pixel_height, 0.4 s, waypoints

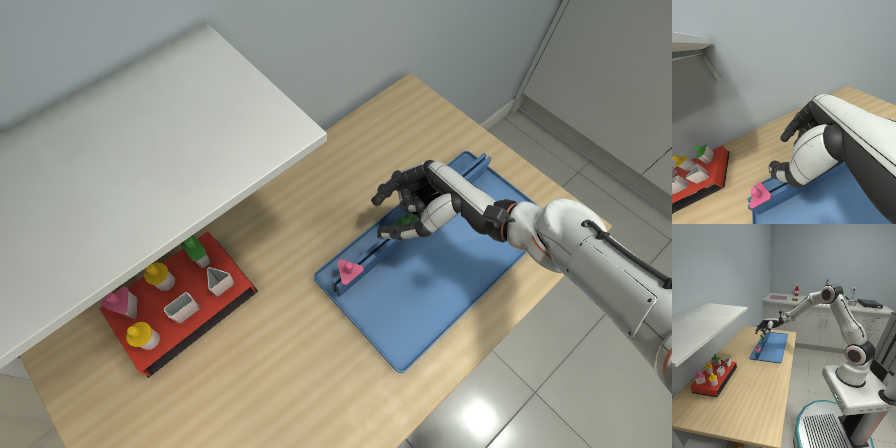R 74 677 365, -80 59 -8, -10 0 99, 26, tips 22 33 177, 22 100 178, 9 61 105, -14 57 94, -31 55 85. Base. Camera 839, -2 89 46, 100 2 0

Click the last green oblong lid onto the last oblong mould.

R412208132501491489499t500500500i500500500m500500500r500500500l501501499 B500500500
